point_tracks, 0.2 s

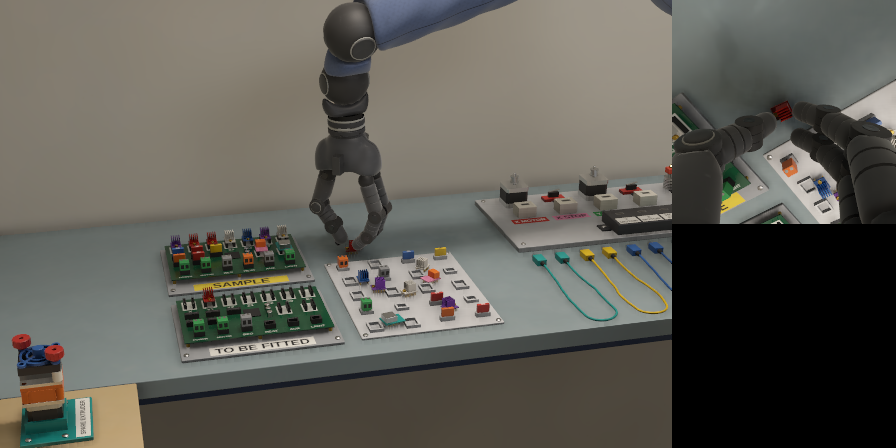R 25 17 1865, 5 92 39, 92 11 -38, 15, tips 0 -19 177, 15 18 178, -15 18 178. Base. Camera 774, -1 -92 -39
0: (347.2, 165.3, 1.818)
1: (340.6, 231.8, 1.871)
2: (359.9, 234.3, 1.858)
3: (0.000, -0.019, 0.177)
4: (0.015, 0.018, 0.178)
5: (-0.015, 0.018, 0.178)
base: (0.000, 0.000, 0.000)

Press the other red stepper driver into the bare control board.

0: (347.3, 169.1, 1.820)
1: (340.5, 235.4, 1.874)
2: (360.1, 238.0, 1.860)
